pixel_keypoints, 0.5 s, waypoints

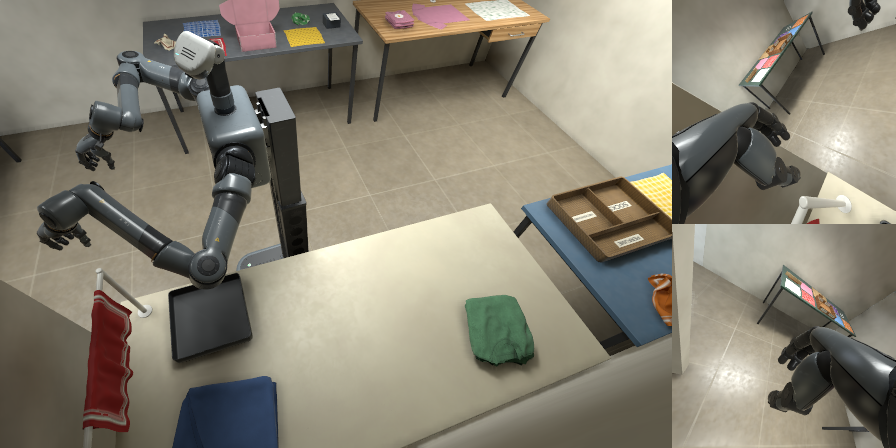R -800 -199 1137, -4 58 81, -100 -2 -3, 44, tips 17 17 123, 26 77 125, 6 77 124, -15 77 121. L -748 48 959, -4 59 81, 97 21 -11, 44, tips 17 -17 124, 26 -77 125, 6 -77 125, -15 -77 121. Base. Camera 1252, 4 -59 -81

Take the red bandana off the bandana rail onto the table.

R245371498277413499255412498t500500500i500500501r500500500 L214487498251529498232522498t500500500i500500500m500501500r500500500 B539504618
